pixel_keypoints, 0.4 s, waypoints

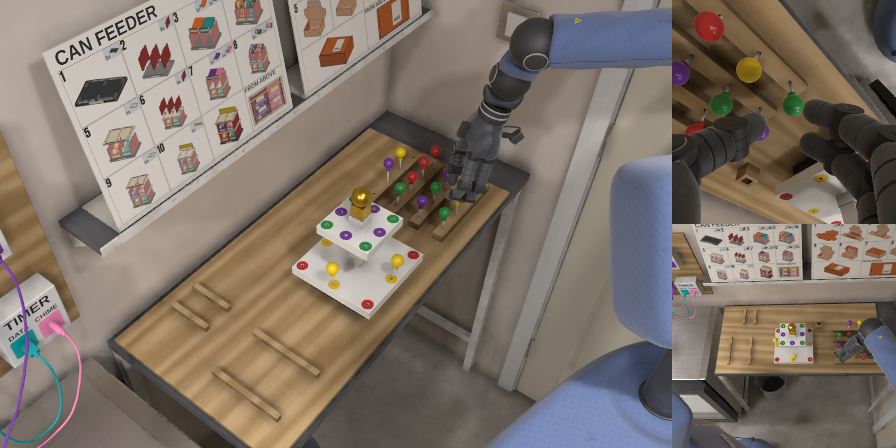R 252 -81 1413, -27 71 65, 8 69 -72, 29, tips 0 -26 177, 15 25 178, -15 25 178. Base. Camera 1091, 1 -70 -71

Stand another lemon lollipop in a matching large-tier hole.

R646371541621425538629450536t500500500i500500500m500500500 B500500500
